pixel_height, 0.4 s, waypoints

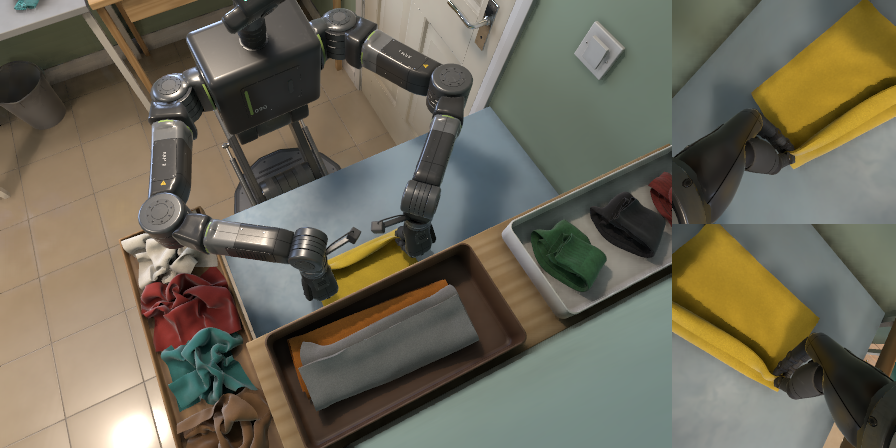R -68 996 294, -23 86 45, 39 51 -77, 0, tips 14 37 125, 22 50 126, 4 53 125, -13 47 122, -27 49 110. L 136 995 387, -23 86 45, -39 -50 77, 0, tips 16 -36 126, 22 -50 126, 5 -52 127, -13 -47 122, -28 -49 109. Base. Camera 1043, -3 92 40, 100 3 0

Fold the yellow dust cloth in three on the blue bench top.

R320277034507500503500t504534484i497483492m501490495r500500500l499501499 L400241035507500504499t503464484i497519492m500511494r500500500l500500500 B500500500
